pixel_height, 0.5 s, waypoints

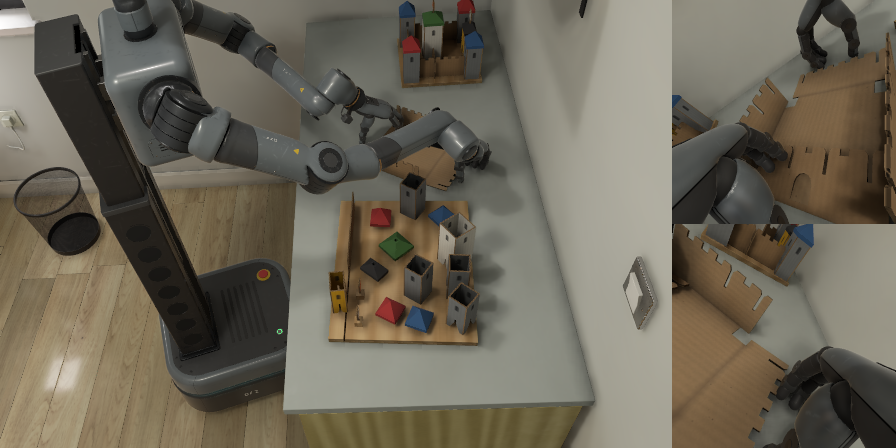R 241 1216 1164, 0 100 0, 53 0 85, 46, tips 16 15 123, 26 78 125, 6 78 124, -15 79 121. L 24 1209 1304, 2 100 0, -97 2 -23, 88, tips 16 5 124, 29 -100 124, 6 -99 125, -17 -99 121. Base. Camera 1232, -6 77 64, 100 8 0

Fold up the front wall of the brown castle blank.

R465169015500500500500t500500500i500500500m500500500r500500500 L369125048499501502499t500499500i500505501m500499500r500500500 B500500500
